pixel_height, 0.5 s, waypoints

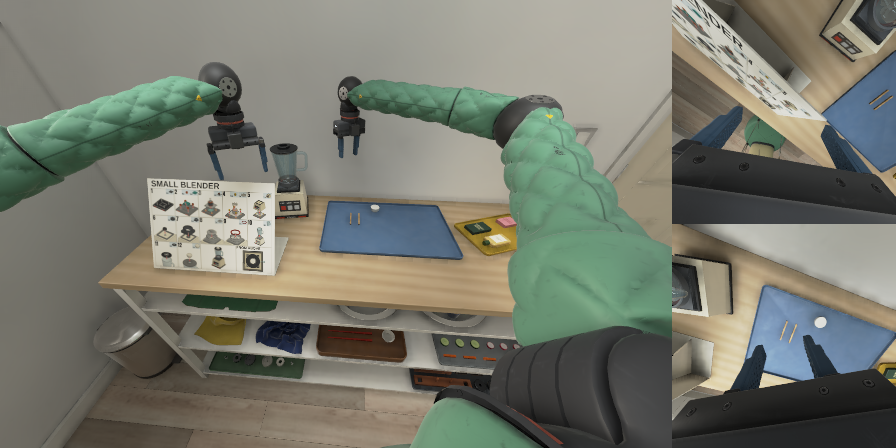R 49 322 861, 0 100 1, 89 0 46, 53. L -263 275 597, 0 100 0, 91 0 42, 110. Base. Camera 596, 0 62 79, 100 0 0

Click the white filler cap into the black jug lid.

R373177172499500500500 L243170320500500500500 B500500500
